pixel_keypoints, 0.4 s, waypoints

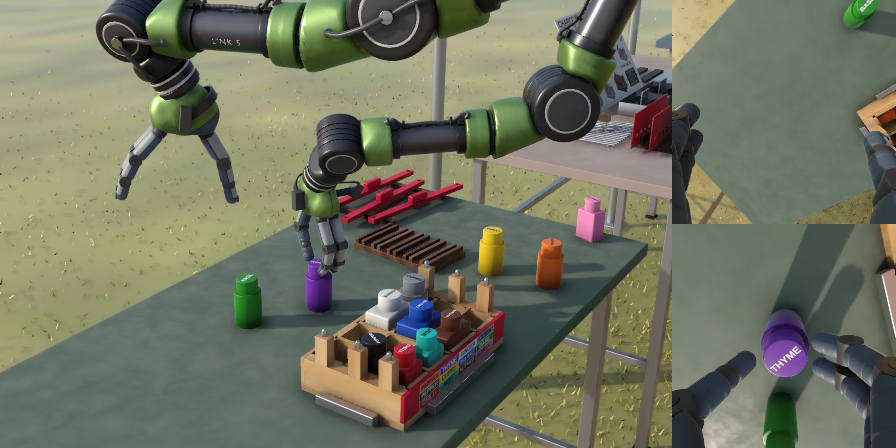R -30 60 1558, 1 92 39, 55 32 -77, 45, tips 0 -31 145, 12 30 146, -12 30 147. L -217 -47 1249, -15 89 43, 97 6 23, 126, tips 0 75 145, 12 -74 147, -12 -74 147. Base. Camera 1529, -1 -92 -39

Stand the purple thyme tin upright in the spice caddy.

R480463503473551502491570504t500502500i500498500m500498500 L349324500 B500500500
